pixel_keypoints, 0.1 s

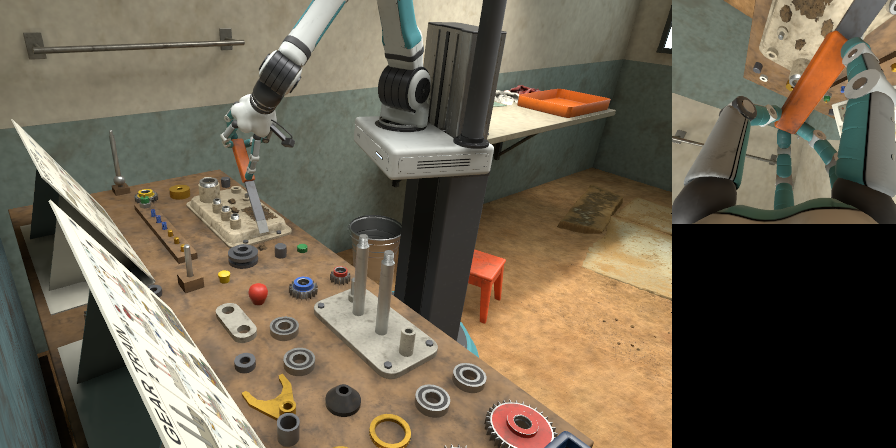R -235 -202 1177, -48 42 77, -87 -20 -44, 21, tips 0 -17 144, 91 -29 144, 13 20 146, -8 12 144, -89 -29 145. Base. Camera 572, 4 -89 -45

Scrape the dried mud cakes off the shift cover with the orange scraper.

R424319538414369532405364540t501525483i497500501m472467461r519495490l500500500
